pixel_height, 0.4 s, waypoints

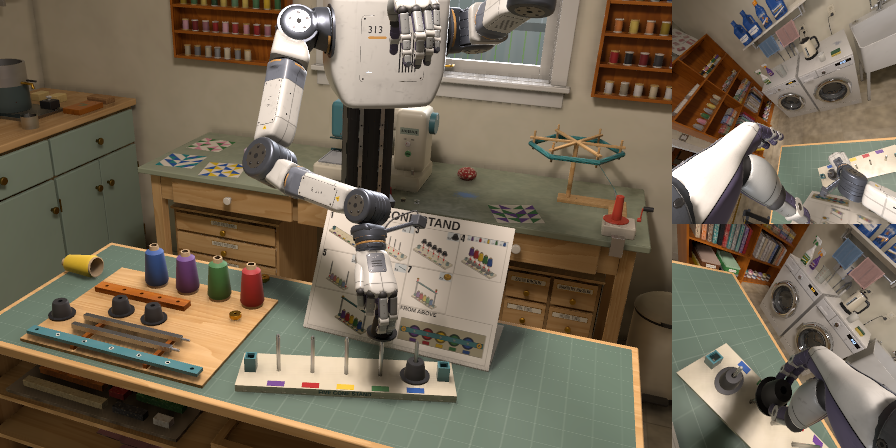R 102 697 1124, 0 100 0, 16 0 -99, 31, tips 15 21 125, 23 68 126, 6 67 125, -10 43 56, -22 42 51. L 121 206 1220, 0 100 0, -17 0 99, 96, tips 15 12 123, 21 -106 124, 4 -106 125, -13 -107 122, -28 -104 102. Base. Camera 840, 1 40 92, 100 -2 0

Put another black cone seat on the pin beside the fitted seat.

R380341098500499497486t501516497i499491498m500495498r499500500l501499500 L401053634 B500500500
